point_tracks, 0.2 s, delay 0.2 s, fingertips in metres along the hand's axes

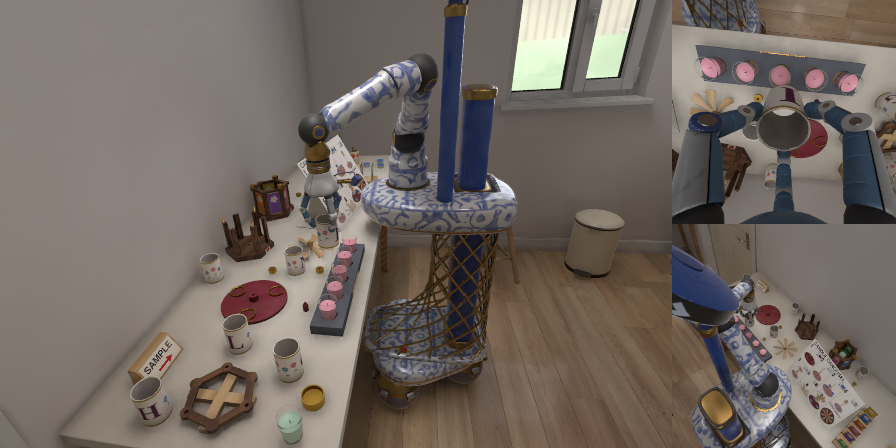R -26 -5 996, 11 88 47, -58 44 -68, 53, tips 0 -35 146, 29 17 146, -30 17 146. Base. Camera 1491, -8 -89 -46
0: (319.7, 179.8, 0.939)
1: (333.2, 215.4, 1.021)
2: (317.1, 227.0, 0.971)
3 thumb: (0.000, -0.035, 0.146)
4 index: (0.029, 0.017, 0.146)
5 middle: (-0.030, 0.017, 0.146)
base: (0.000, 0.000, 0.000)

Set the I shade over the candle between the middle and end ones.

0: (324.0, 202.3, 0.901)
1: (334.4, 238.6, 0.978)
2: (324.1, 249.8, 0.934)
3 thumb: (0.000, -0.028, 0.144)
4 index: (0.021, 0.012, 0.144)
5 middle: (-0.021, 0.012, 0.144)
